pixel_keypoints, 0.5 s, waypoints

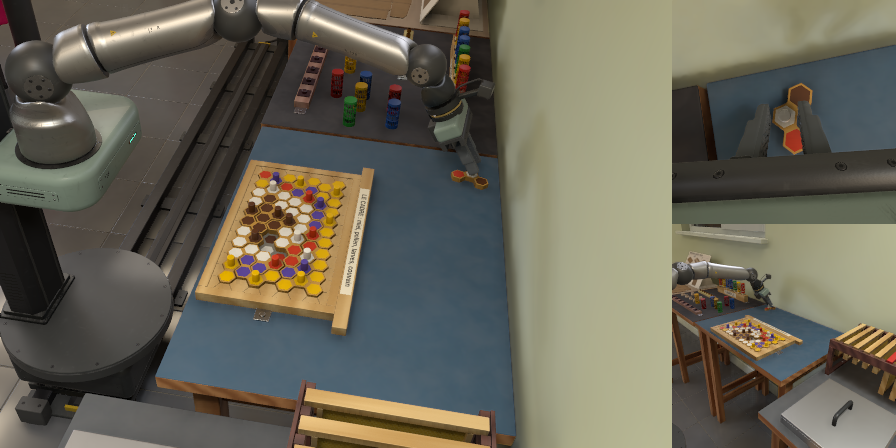R 270 -120 1272, 49 74 47, -26 63 -73, 26. Base. Camera 779, 6 -74 -67

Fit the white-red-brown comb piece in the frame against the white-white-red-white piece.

R610340506 B500501500
